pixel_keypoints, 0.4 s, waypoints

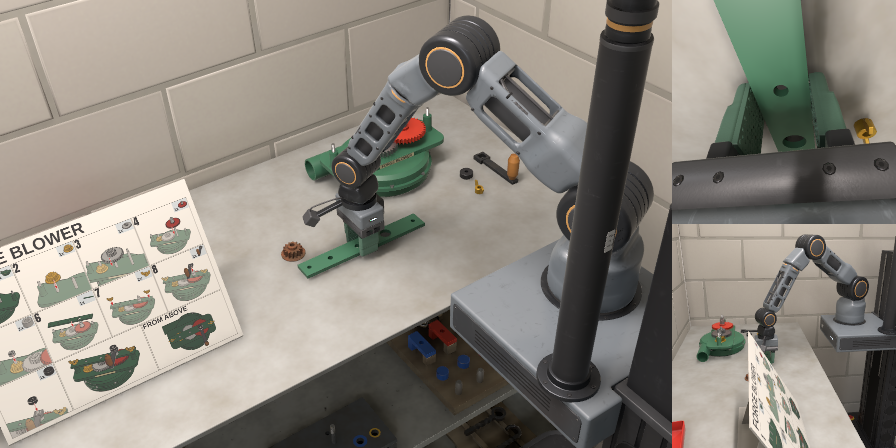R 52 35 1558, 8 78 62, -51 -50 70, 40. Base. Camera 1015, -7 -78 -62

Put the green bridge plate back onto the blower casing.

R525390506531468515526461497 B500500500
